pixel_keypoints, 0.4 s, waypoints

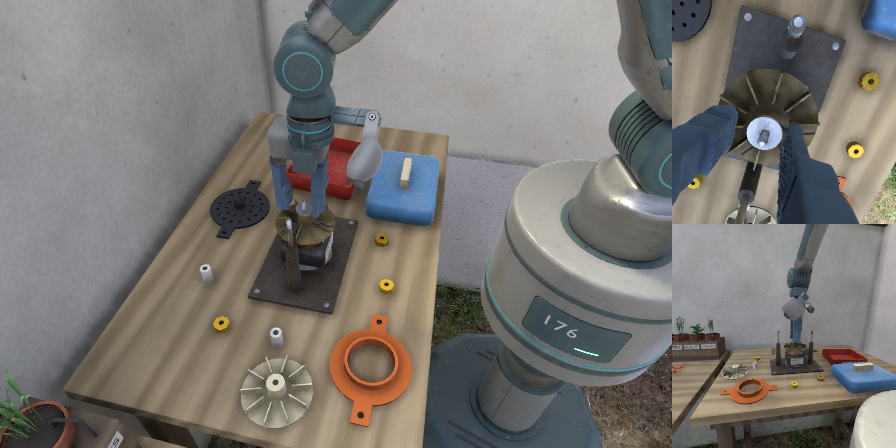R -36 -31 732, 1 72 69, 97 15 -17, 40. Base. Camera 620, 0 -72 -69

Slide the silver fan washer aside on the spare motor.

R473391514459476512494484512 B500500500
